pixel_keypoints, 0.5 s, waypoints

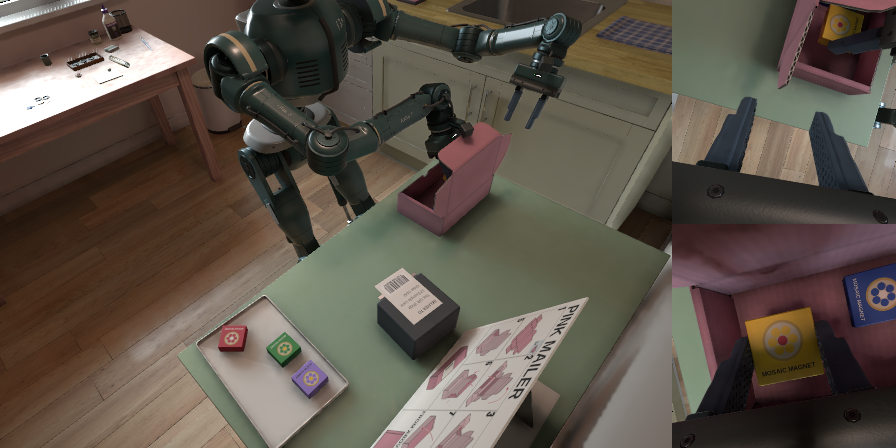R 311 -131 1091, 39 80 46, -71 58 -40, 48. L 448 -255 1044, -28 86 43, -76 -47 45, 44. Base. Camera 783, -7 -70 -71

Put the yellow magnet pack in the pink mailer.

R616390528633444519621461519 L704270500 B500500500
